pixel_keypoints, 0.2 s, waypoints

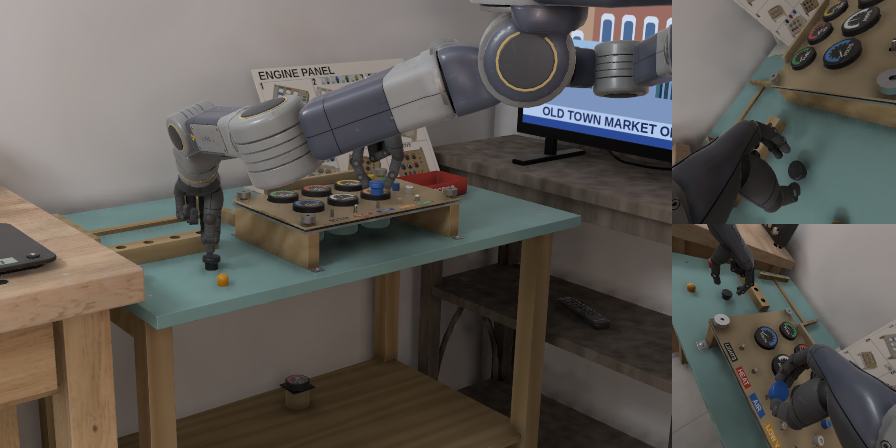R 73 -75 1642, 0 96 28, -92 -11 37, 22, tips 16 29 124, 24 66 125, 6 66 125, -10 43 56, -22 42 51. L -205 28 1544, -1 96 28, 12 28 -95, 42, tips 15 -18 124, 23 -75 125, 6 -75 125, -10 -40 66, -21 -40 59. Base. Camera 500, 1 -96 -27

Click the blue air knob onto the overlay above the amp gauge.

R541336501548440502533438499t502514496i499492498m500494498r500500500l500500500 L372417500374532499374515502t500500500i500500500m500500500l500500500 B500500500
